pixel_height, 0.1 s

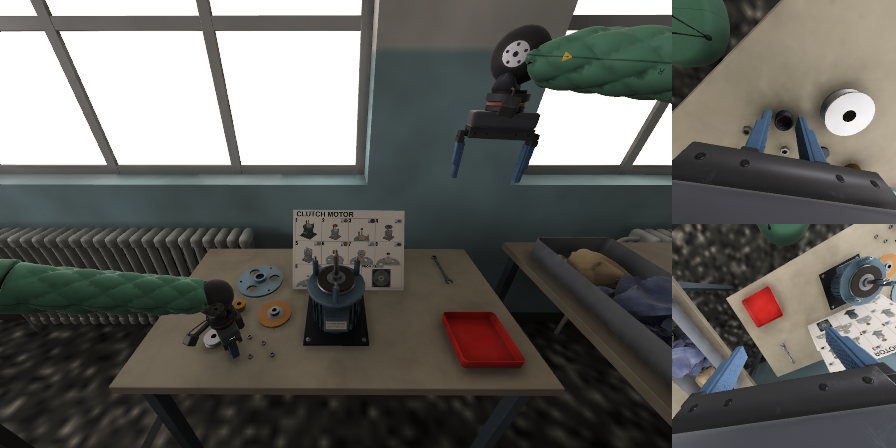R 316 181 517, -1 100 -5, -97 0 23, 110. L -303 688 454, 0 100 0, -63 0 78, 34. Base. Head 0 30. Camera 706, 0 51 86, 100 0 0

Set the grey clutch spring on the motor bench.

R455185494494528502462 L232347016500500500507 B500500500 E499500
